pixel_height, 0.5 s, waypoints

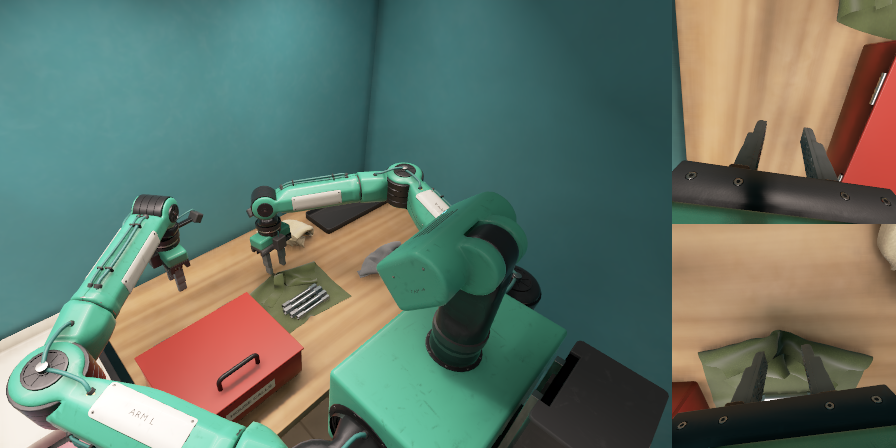R -147 792 832, 9 99 -8, 63 1 78, 40. L -366 709 682, 0 100 1, 70 0 -72, 40. Base. Camera 841, 2 61 79, 100 -3 0

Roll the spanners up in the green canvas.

R280258071508462512492 L176279132500500500500
